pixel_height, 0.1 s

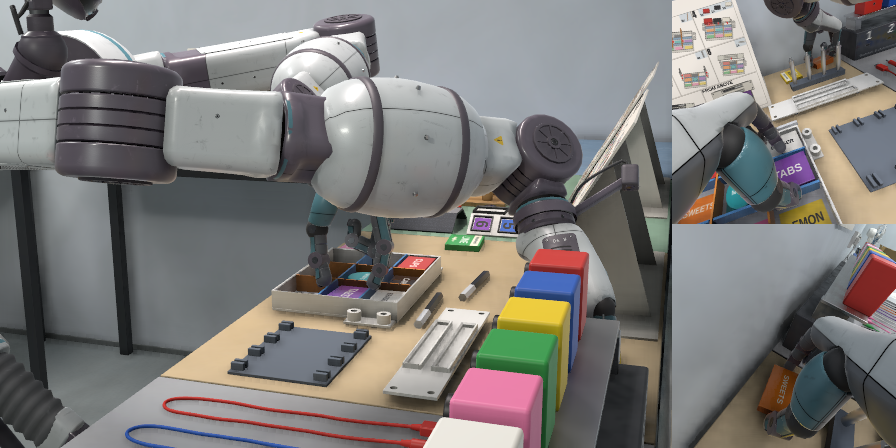R 263 383 873, 22 97 -6, -17 -2 -99, 44, tips 22 13 153, 21 100 155, 8 54 93. L 15 358 1199, -7 95 -30, -95 3 32, 33, tips 22 -21 153, 22 -91 155, 9 -56 79. Base. Camera 406, 0 23 97, 100 2 0

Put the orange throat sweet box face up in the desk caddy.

R601386023500500500483t500513499i501488499m500499496 L350273048500500500506t500503500i499495500m500502509 B500500500
